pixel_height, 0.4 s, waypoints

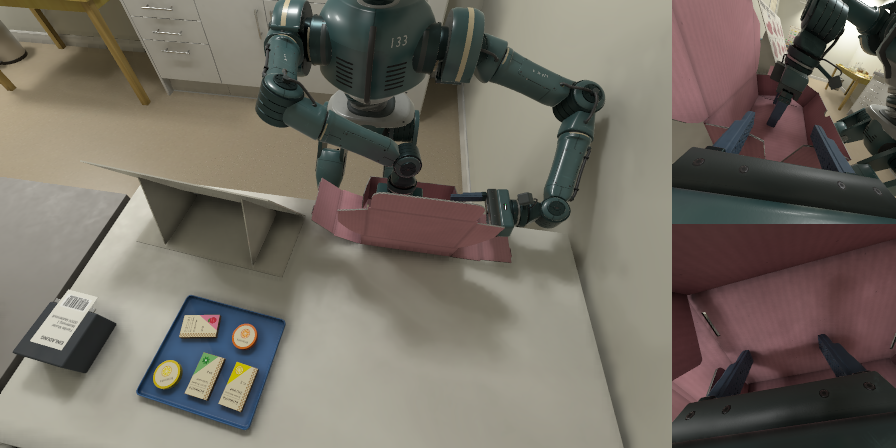R 145 722 473, -3 98 -18, 98 0 -17, 91. L 292 651 462, -97 19 16, 15 -4 99, 79. Base. Camera 738, -1 83 55, 100 1 0

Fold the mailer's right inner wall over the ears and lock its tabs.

R391226005501500502501 L453215075493502500479 B500500500
